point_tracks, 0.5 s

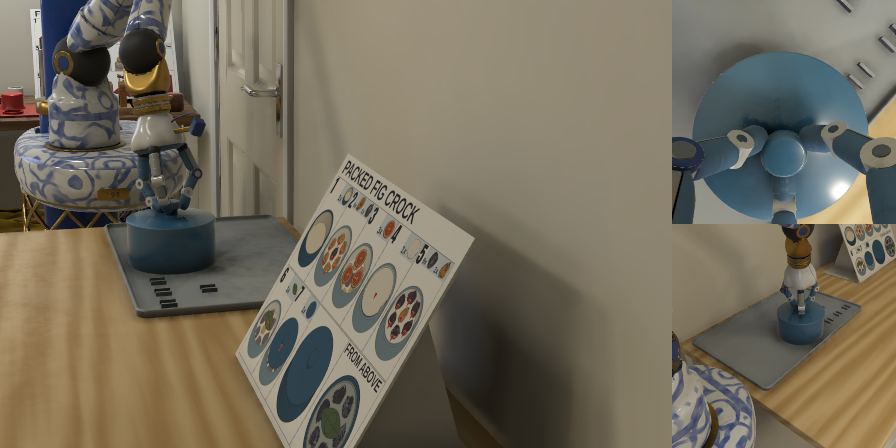R -273 -33 1838, 17 98 7, -89 18 -42, 26, tips 0 -22 146, 19 10 145, -17 10 144. Base. Camera 1341, 1 -97 -25
0: (155.6, 130.8, 1.829)
1: (181.9, 200.7, 1.847)
2: (155.5, 205.6, 1.828)
3: (0.000, -0.022, 0.146)
4: (0.019, 0.010, 0.145)
5: (-0.017, 0.010, 0.144)
base: (0.000, 0.000, 0.000)

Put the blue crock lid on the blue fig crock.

0: (155.8, 131.0, 1.829)
1: (188.2, 199.8, 1.852)
2: (149.2, 206.9, 1.824)
3: (0.000, -0.032, 0.146)
4: (0.027, 0.015, 0.146)
5: (-0.029, 0.017, 0.146)
